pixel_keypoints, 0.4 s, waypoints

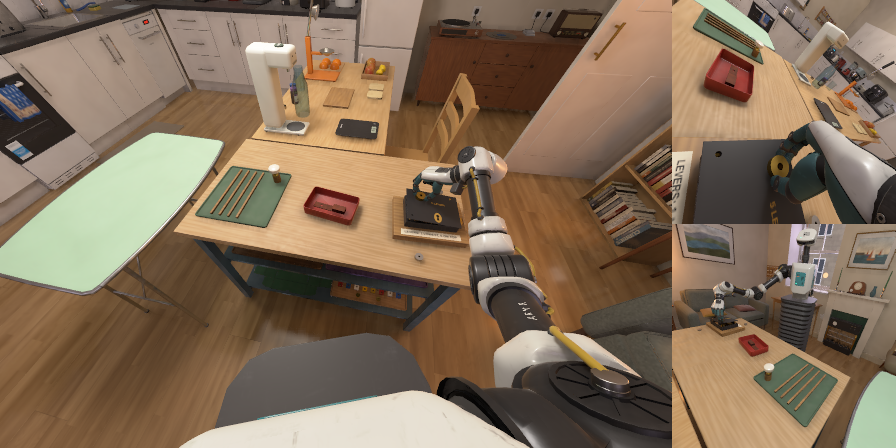R 301 -105 791, -10 53 85, -69 -65 32, 24, tips 14 25 125, 23 64 126, 6 63 125, -10 43 56, -22 42 51. Base. Head -9 50. Camera 1424, 0 -61 -80

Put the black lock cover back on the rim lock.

R598417506587459506580452501t505535486i497478491m500490496r500500500l501499501 B501499500
